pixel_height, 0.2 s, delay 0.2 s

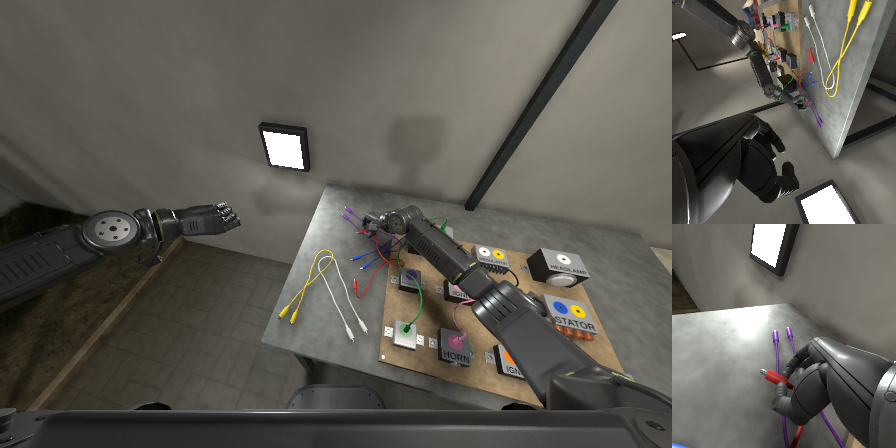R 99 618 476, -33 94 -7, -21 0 98, 0, tips 15 29 90, 15 47 92, 6 37 54, -8 34 49, -18 34 43. L -258 402 361, 13 50 86, -99 0 15, 7, tips 14 -26 91, 15 -53 92, 5 -37 62, -8 -34 56, -18 -33 50. Base. Head 0 50. Camera 622, 0 77 64, 100 0 0

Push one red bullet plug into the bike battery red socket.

R364228026500500500499t502516491i504484490m500501499r500502499l500500500 L228215220500500500501t500500500i500500500m500500500r500500500l500500500 E499500
